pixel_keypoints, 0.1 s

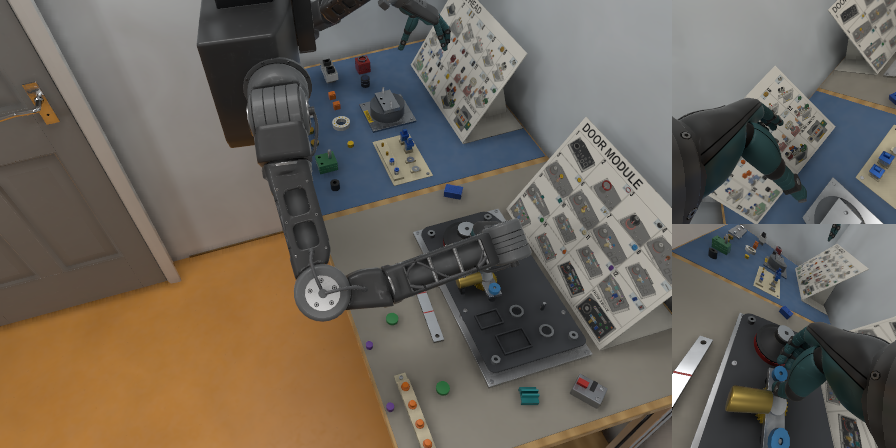R 322 76 1216, 8 63 77, 7 -77 63, 29, tips 15 25 124, 24 69 125, 6 69 125, -10 40 66. L 237 -485 1473, 8 64 77, -99 -2 12, 96, tips 15 12 123, 21 -106 124, 4 -106 125, -13 -107 122. Base. Camera 1097, -8 -63 -77

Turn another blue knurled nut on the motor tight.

R649497499648562498634536500t500499500i500500500m500500500r500500500 L587171500 B500500500
